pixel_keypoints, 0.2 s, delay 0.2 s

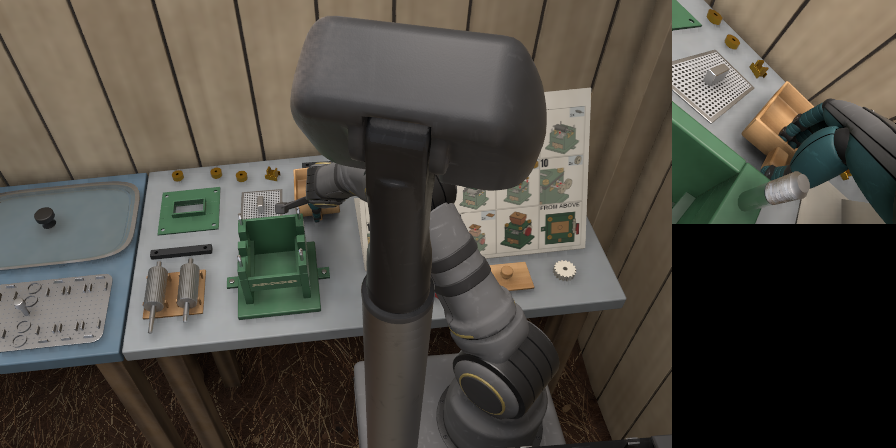R -39 -27 1235, -1 63 78, -8 -78 62, 23, tips 13 21 104, 17 56 105, 3 57 105. Base. Camera 956, -5 -66 -75

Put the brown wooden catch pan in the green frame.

R479381415480461425479444418t501517496i500488496m500495498 B500500500
